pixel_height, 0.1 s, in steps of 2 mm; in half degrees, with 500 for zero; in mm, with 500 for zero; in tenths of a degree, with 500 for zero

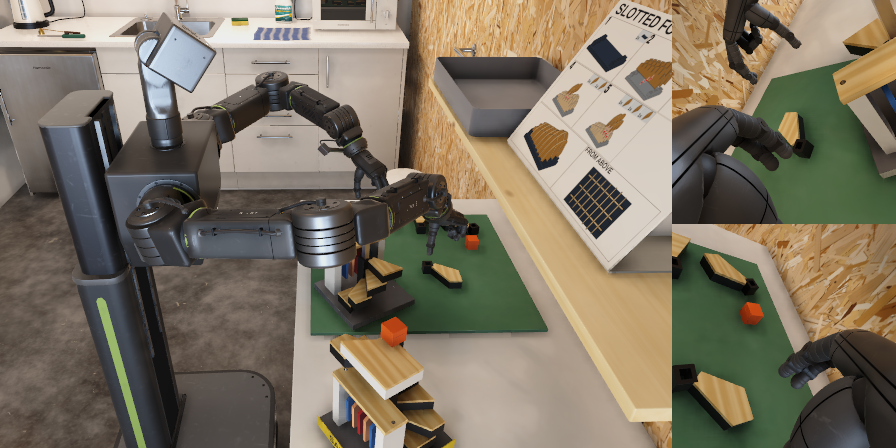R 245 658 982, 2 100 2, 74 -3 67, 73, tips 12 -4 105, 20 82 105, 6 82 105, -9 34 55, -18 33 50. L 93 644 1158, 5 100 -6, -78 8 62, 61, tips 13 -2 105, 20 -76 105, 5 -76 105, -9 -34 54, -18 -33 48. Base. Camera 1561, 1 53 85, 100 -1 0

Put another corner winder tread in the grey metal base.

R444249427498493502501t500500500i500500500m500500500r500500500l500500500 L371185457499479497501t500500500i500499500r500500501l500500501 B500500500
